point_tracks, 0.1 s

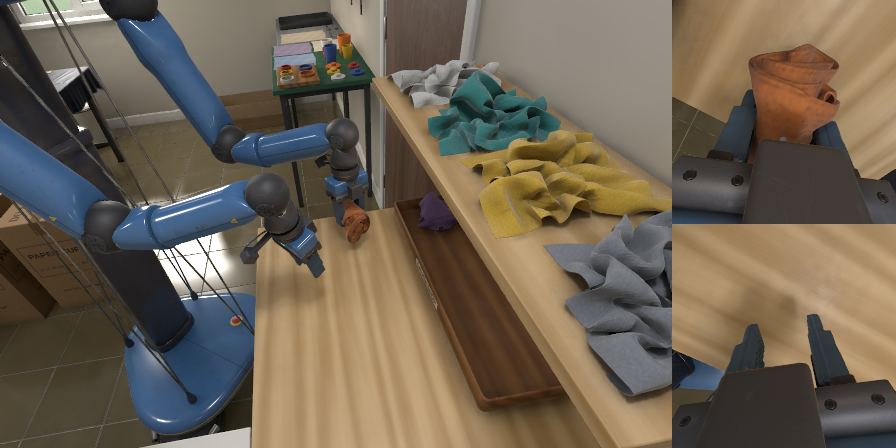R -56 85 779, 26 60 76, 70 42 -57, 44. L 36 -20 942, 10 79 61, -84 40 -37, 49. Base. Camera 668, -8 -76 -65
0: (288.6, 230.0, 0.688)
1: (298.9, 255.9, 0.798)
2: (318.7, 270.3, 0.761)
10: (345.1, 175.0, 0.868)
11: (337.8, 220.5, 0.929)
12: (359.8, 210.2, 0.954)
base: (0.000, 0.000, 0.000)

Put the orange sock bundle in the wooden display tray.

0: (288.8, 230.0, 0.688)
1: (299.0, 255.9, 0.797)
2: (318.8, 270.4, 0.761)
10: (345.1, 175.1, 0.868)
11: (337.9, 220.6, 0.929)
12: (359.9, 210.2, 0.954)
base: (0.004, -0.006, 0.018)
